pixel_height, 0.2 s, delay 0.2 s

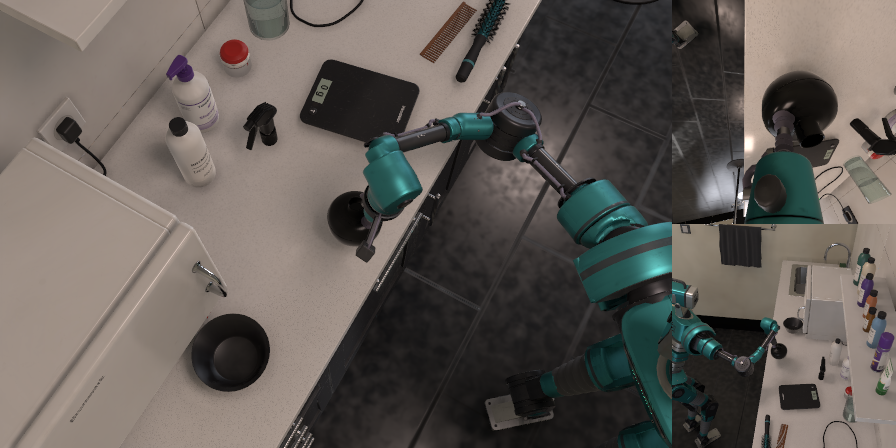R 29 1099 470, -21 97 8, -97 -21 8, 0. Camera 1220, -2 92 39, 100 3 0

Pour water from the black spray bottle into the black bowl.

R365268130480525507500
